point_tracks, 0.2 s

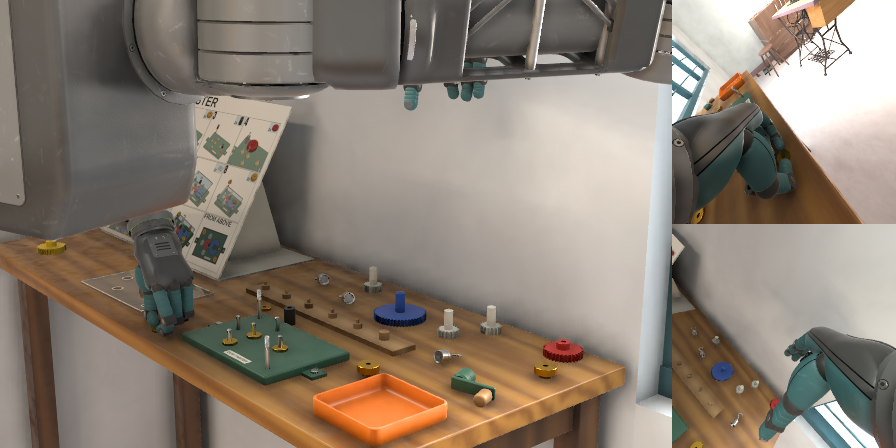R 118 -154 1197, 1 97 25, 56 -21 80, 96, tips 15 -12 123, 21 106 124, 4 106 125, -13 107 122. L -240 151 1380, 1 97 25, -48 -21 85, 7, tips 18 -30 106, 18 -61 107, 7 -43 73, -10 -40 66. Base. Camera 1278, -1 -97 -24
0: (436.4, -9.9, 1.168)
1: (410.3, 98.8, 1.150)
2: (456.9, 88.7, 1.244)
3: (0.015, -0.012, 0.123)
4: (0.021, 0.106, 0.124)
5: (0.004, 0.106, 0.125)
6: (-0.013, 0.107, 0.122)
10: (155.3, 248.7, 1.351)
11: (156.6, 329.9, 1.392)
12: (163.2, 336.0, 1.369)
13: (0.018, -0.030, 0.106)
14: (0.018, -0.061, 0.107)
15: (0.007, -0.043, 0.073)
16: (-0.010, -0.040, 0.066)
base: (0.000, 0.000, 0.000)

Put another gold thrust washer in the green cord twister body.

0: (436.3, -10.0, 1.168)
1: (410.2, 98.7, 1.150)
2: (456.9, 88.6, 1.244)
10: (154.8, 250.1, 1.351)
11: (156.8, 332.0, 1.390)
12: (161.7, 336.4, 1.373)
13: (0.018, -0.033, 0.105)
14: (0.018, -0.057, 0.106)
15: (0.007, -0.043, 0.071)
16: (-0.010, -0.040, 0.063)
